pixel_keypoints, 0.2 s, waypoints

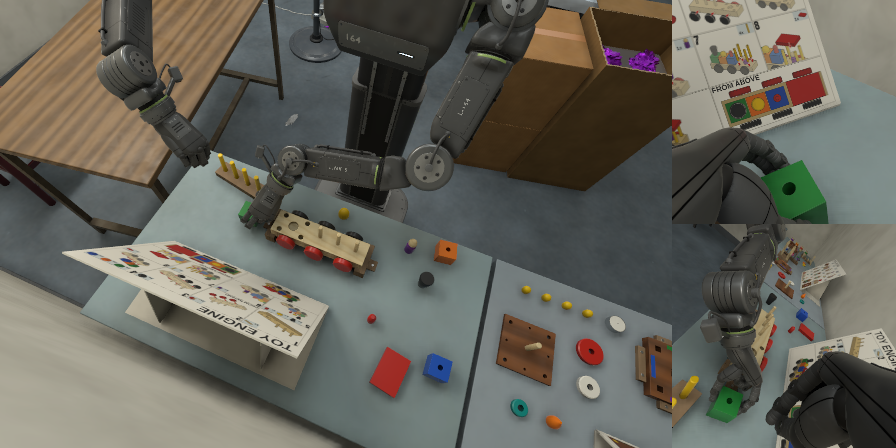R -284 -135 720, -6 46 89, 80 56 -24, 0, tips 8 40 101, 18 39 104, 6 37 57, -8 34 51, -18 33 46. L -218 -29 870, -49 25 83, 33 -83 45, 40, tips 13 -13 105, 20 -65 105, 5 -65 105, -8 -34 53, -18 -33 48. Base. Camera 801, 6 -46 -89

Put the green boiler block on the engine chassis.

R348343500t502498501i500501501m499500500r500500501l501501500 L429457490418469488411491495t501482496i499511498m500511497r500500498l501500499 B500500500
